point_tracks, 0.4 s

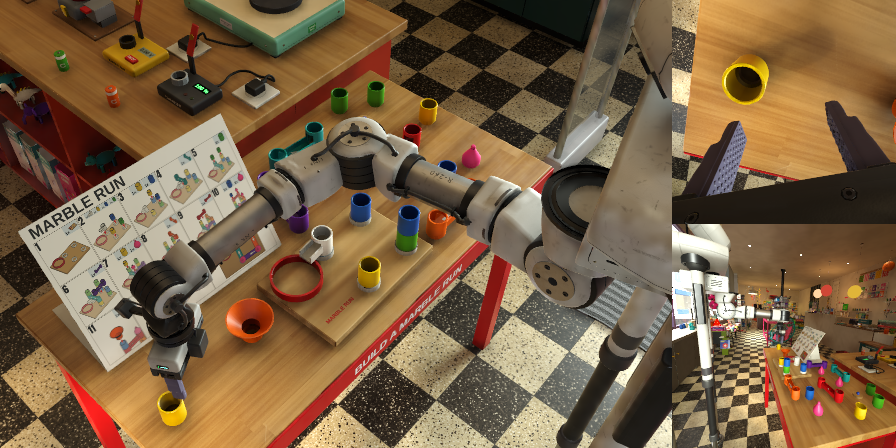R -244 241 1181, 1 67 75, 18 -73 65, 68. Base. Camera 1145, 0 -67 -74
0: (172.6, 329.5, 1.092)
1: (177.0, 394.3, 1.153)
2: (194.2, 347.6, 1.210)
base: (0.000, 0.000, 0.000)

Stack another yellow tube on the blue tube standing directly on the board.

0: (150.7, 351.3, 1.089)
1: (155.5, 415.2, 1.149)
2: (173.7, 367.5, 1.207)
